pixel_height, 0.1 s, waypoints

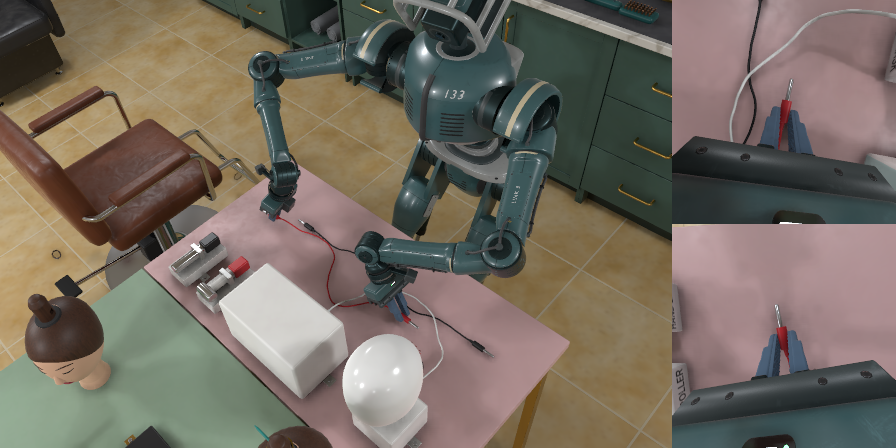R -310 1336 1230, -29 94 20, 54 -1 84, 12. L 30 1332 867, 30 91 -29, -71 1 -71, 13. Base. Camera 1372, -7 75 66, 100 10 0

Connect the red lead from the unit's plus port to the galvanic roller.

R272209068500471500488 L387296078500532500487 B500500500
